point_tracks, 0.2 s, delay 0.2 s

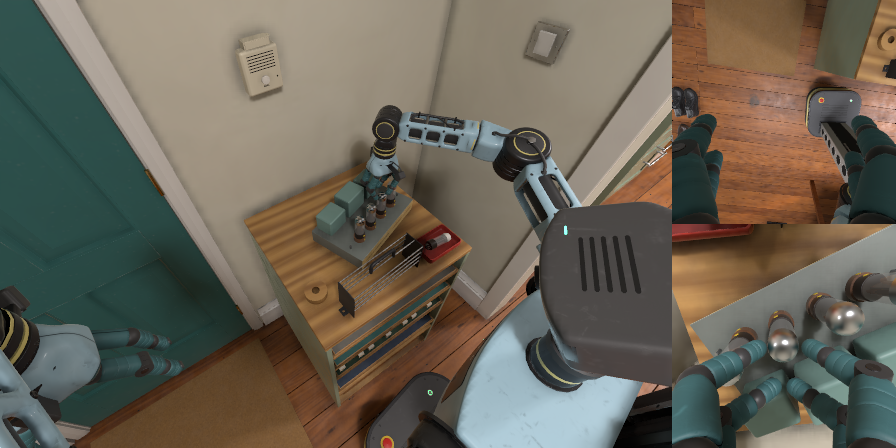R 128 -101 919, 1 66 76, -88 37 -31, 29, tips 18 -22 130, 19 23 130, -19 10 126, -19 -10 126. L -248 188 333, 5 64 76, 75 -53 40, 112, tips 19 66 131, 19 -66 131, -19 -66 131, -19 66 131. Base. Camera 1592, -4 -64 -77
0: (382.3, 156.2, 0.828)
1: (384.7, 186.4, 0.927)
2: (371.1, 191.8, 0.911)
3: (0.018, -0.022, 0.130)
4: (0.019, 0.023, 0.130)
5: (-0.019, 0.010, 0.126)
6: (-0.019, -0.010, 0.126)
10: (12.1, 363.9, 0.242)
11: (165.0, 353.7, 0.360)
12: (37.3, 446.0, 0.307)
13: (0.019, 0.066, 0.131)
14: (0.019, -0.066, 0.131)
15: (-0.019, -0.066, 0.131)
16: (-0.019, 0.066, 0.131)
base: (0.000, 0.000, 0.000)

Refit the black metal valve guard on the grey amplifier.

0: (383.7, 158.4, 0.764)
1: (384.6, 188.4, 0.868)
2: (374.7, 198.8, 0.842)
3: (0.018, -0.024, 0.131)
4: (0.019, 0.024, 0.131)
5: (-0.019, 0.023, 0.131)
6: (-0.019, -0.023, 0.131)
10: (12.0, 364.4, 0.241)
11: (165.0, 353.9, 0.360)
12: (37.2, 446.3, 0.307)
